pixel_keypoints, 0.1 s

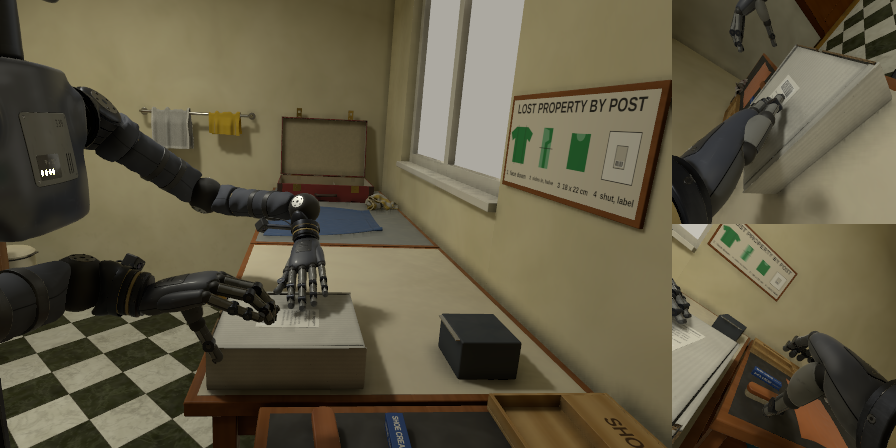R -131 151 614, 63 74 22, 77 -63 -9, 88, tips 14 -6 125, 21 99 126, 4 96 126, -13 96 122, -28 95 107. L -68 168 931, 12 99 8, 3 -9 100, 29, tips 56 -104 74, 27 -143 97, 4 -153 102, -17 -144 98, -39 -121 88. Base. Camera 442, 5 -97 -23

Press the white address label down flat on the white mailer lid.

R344574469375706470438630468t501495498i500504499m500507500r500507500l500506497 L460533500468612497466619504t500500500i500500500m500500500r500500500l499498498 B500500500
